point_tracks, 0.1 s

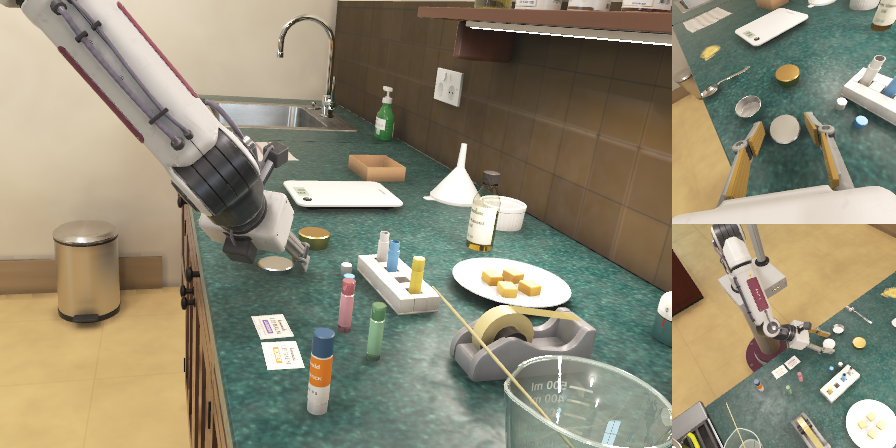R -89 47 877, 13 37 92, 97 16 -20, 70. Camera 359, 9 -94 -32
0: (252.9, 225.6, 0.766)
1: (245.4, 250.1, 0.886)
2: (303.5, 260.7, 0.868)

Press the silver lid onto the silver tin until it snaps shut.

0: (252.9, 225.5, 0.766)
1: (258.2, 252.4, 0.882)
2: (290.3, 258.2, 0.872)
